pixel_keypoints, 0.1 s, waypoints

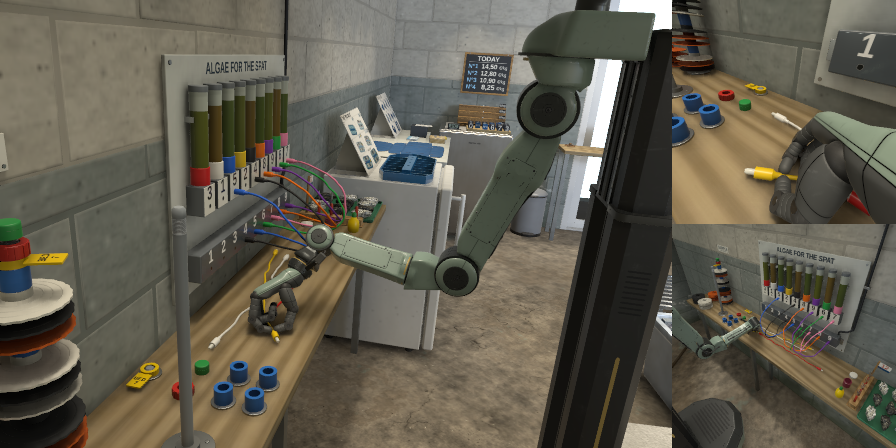R -155 262 1260, 1 98 -20, -99 -1 -13, 0, tips 22 40 129, 26 60 131, 8 53 80, -13 50 71. Camera 1400, 5 -95 -31

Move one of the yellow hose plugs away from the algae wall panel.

R435588500438664500430664500t500499499i499507499m500500504r500500504
